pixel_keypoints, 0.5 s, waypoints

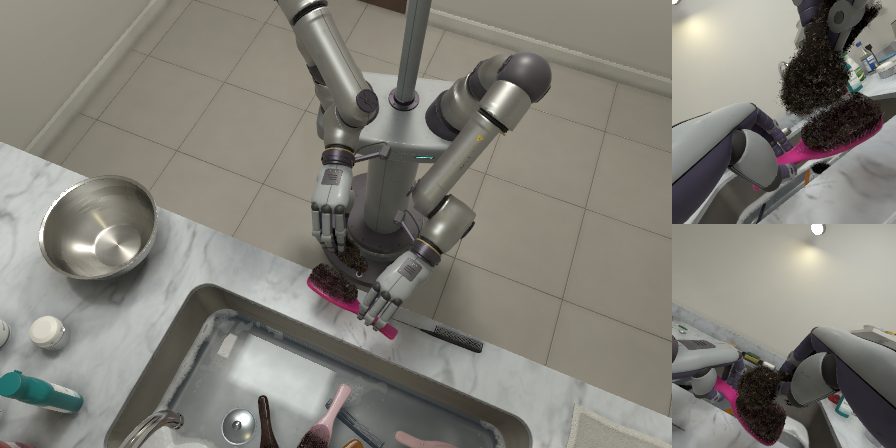R 6 40 989, 2 93 37, -27 37 -89, 0, tips 15 43 136, 23 56 138, 6 57 138, -12 52 134. L 67 177 1032, -42 74 53, 48 -31 82, 18, tips 16 -35 136, 24 -68 138, 5 -69 137, -13 -69 134. Camera 1371, -1 -45 -90

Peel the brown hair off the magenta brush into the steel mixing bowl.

R498431488500517489498523489t506533484i498479490m500490494r500500500 L561569500534626494530633506t501477491i499513496m500506497r500504499
